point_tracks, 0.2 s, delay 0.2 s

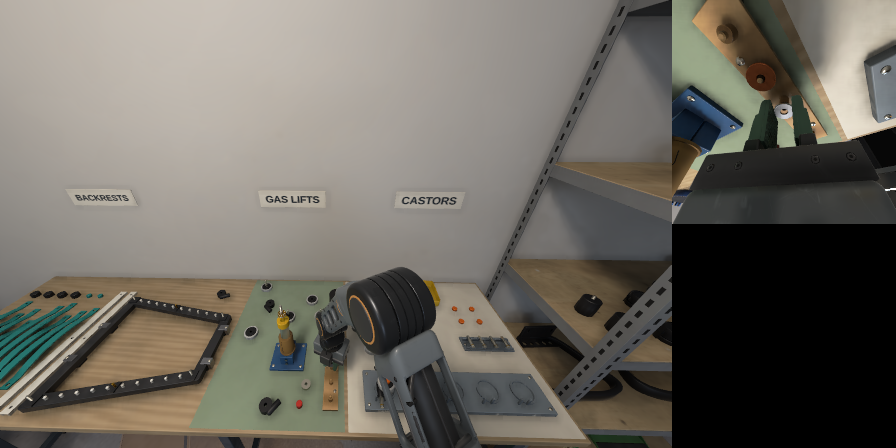R -13 431 706, 0 87 50, 92 20 -35, 21. Base. Camera 766, 0 -87 -49
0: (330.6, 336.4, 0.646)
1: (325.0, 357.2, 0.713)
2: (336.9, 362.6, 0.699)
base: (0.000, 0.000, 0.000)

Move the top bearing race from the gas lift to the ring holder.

0: (330.4, 337.6, 0.648)
1: (327.8, 359.5, 0.711)
2: (333.6, 362.2, 0.704)
